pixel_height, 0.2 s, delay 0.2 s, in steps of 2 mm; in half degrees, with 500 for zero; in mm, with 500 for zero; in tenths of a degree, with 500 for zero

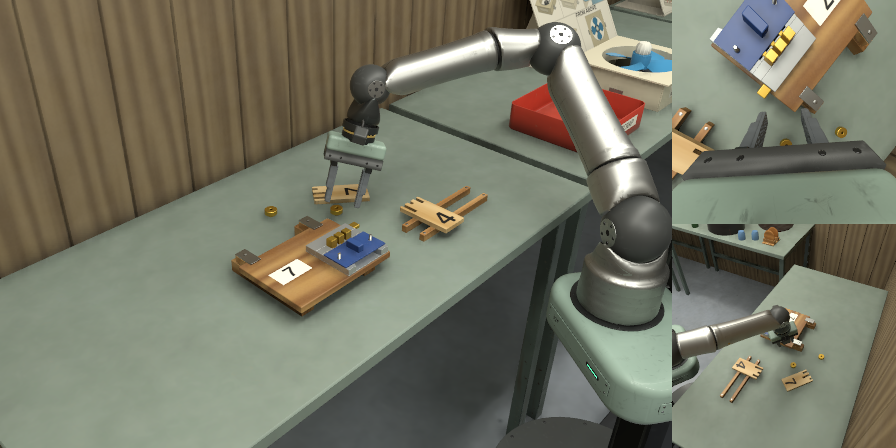R 14 735 1218, -22 94 -25, -97 -23 1, 48. Base. Camera 1641, 0 55 84, 100 0 0

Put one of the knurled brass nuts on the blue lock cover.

R336192438534446483501 B500500500
